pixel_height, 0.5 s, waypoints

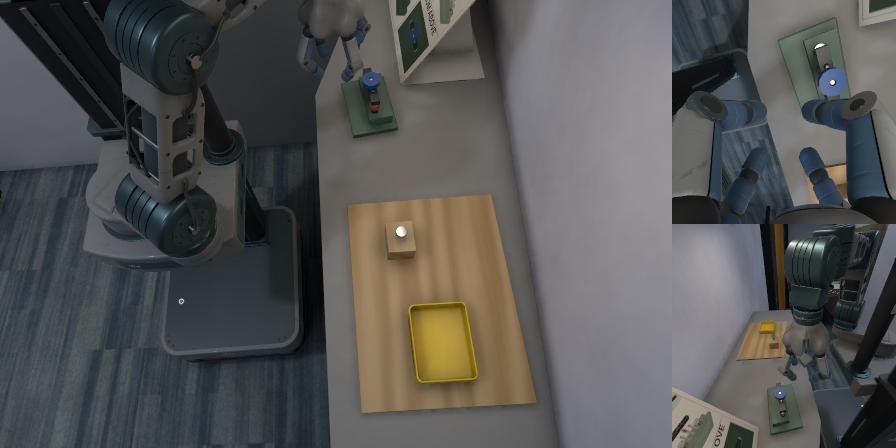R -41 638 624, 0 100 -1, 58 0 -82, 54, tips 0 -36 157, 37 0 157, 0 37 157, -37 0 157. Base. Camera 810, -6 91 41, 100 6 0

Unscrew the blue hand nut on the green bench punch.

R354057168500617499501t500498500i500500500m500500500r500500500 B499500500
